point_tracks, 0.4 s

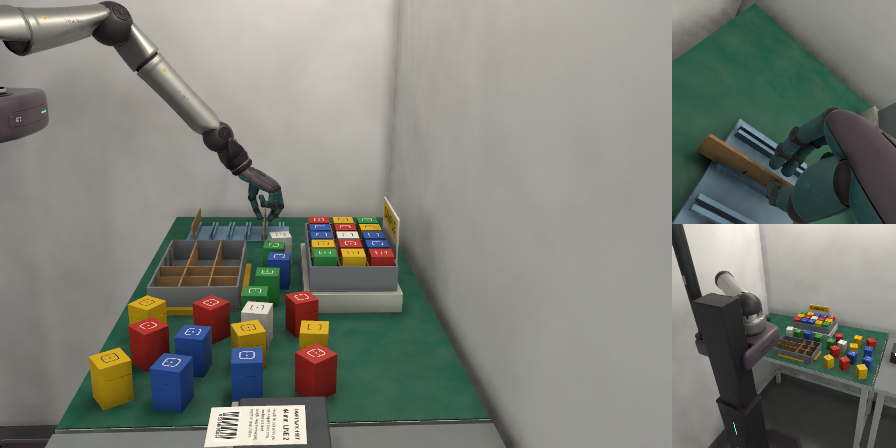R -185 -23 1635, -3 96 29, 100 0 8, 12, tips 15 33 124, 23 60 126, 6 60 125, -10 40 66, -21 40 59. Base. Camera 520, 3 -96 -29
0: (263.9, 169.2, 1.600)
1: (258.1, 214.3, 1.634)
2: (270.3, 214.4, 1.637)
3: (0.015, 0.033, 0.124)
4: (0.023, 0.060, 0.126)
5: (0.006, 0.060, 0.125)
6: (-0.010, 0.040, 0.066)
7: (-0.021, 0.040, 0.059)
base: (0.000, 0.000, 0.000)

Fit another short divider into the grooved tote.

0: (263.9, 174.1, 1.604)
1: (258.5, 219.0, 1.638)
2: (270.0, 219.0, 1.640)
3: (0.015, 0.035, 0.124)
4: (0.024, 0.057, 0.125)
5: (0.006, 0.058, 0.125)
